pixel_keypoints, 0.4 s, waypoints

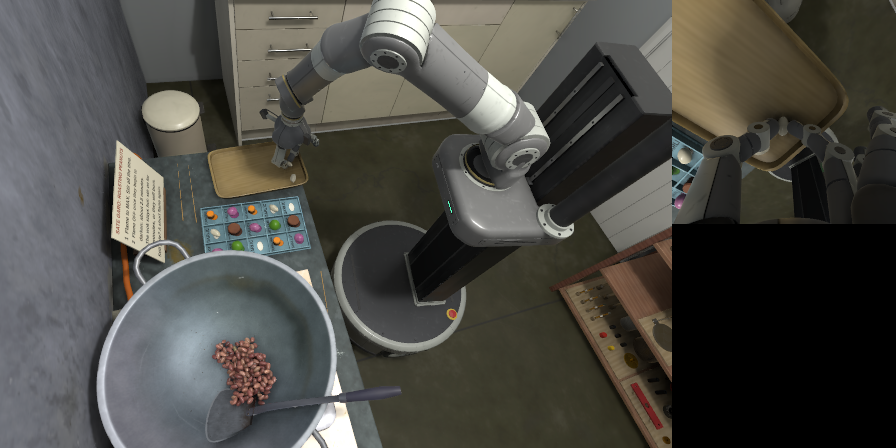R -151 -204 1162, -17 48 86, 54 -69 49, 10, tips 0 -19 176, 30 112 167, 0 14 178, -30 112 166. Base. Camera 950, 18 -48 -86

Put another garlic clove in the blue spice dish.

R454355467449399472453393468t500503500i500499500m500494498r500498501
